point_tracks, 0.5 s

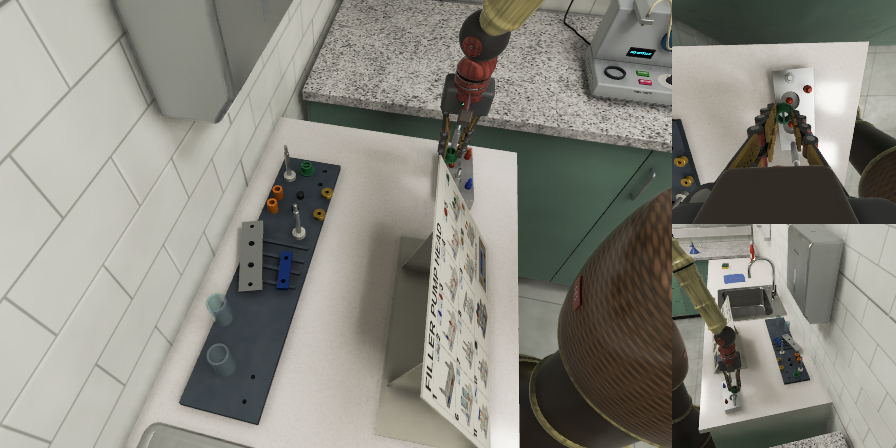R 256 -167 966, 3 54 84, 98 16 -14, 23. Base. Camera 779, -1 -59 -81
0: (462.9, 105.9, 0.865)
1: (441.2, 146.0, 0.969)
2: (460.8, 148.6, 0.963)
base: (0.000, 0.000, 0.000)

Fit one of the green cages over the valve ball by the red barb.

0: (467.5, 111.4, 0.887)
1: (447.4, 149.3, 0.992)
2: (464.0, 151.6, 0.987)
